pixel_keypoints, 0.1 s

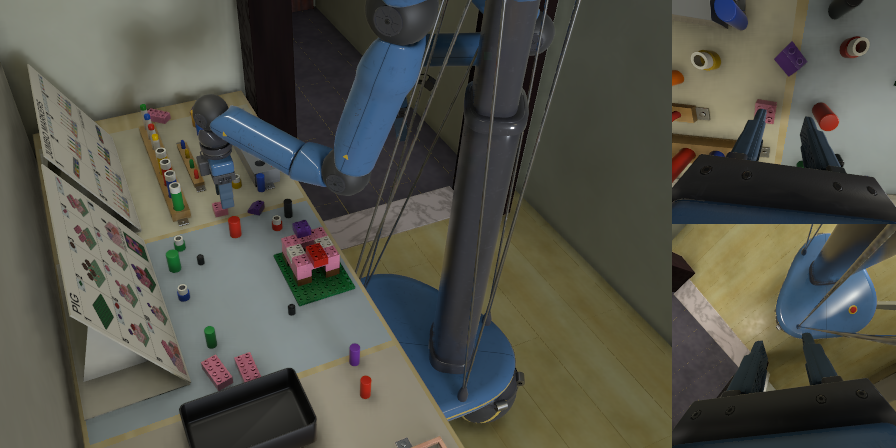R 168 -239 1724, 19 74 65, -4 66 -75, 46. L -256 -65 1556, 2 75 66, 35 62 -71, 45. Base. Camera 1056, 0 -75 -67

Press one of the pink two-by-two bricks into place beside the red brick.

R558298500 L379394516389469516382444515 B500500500
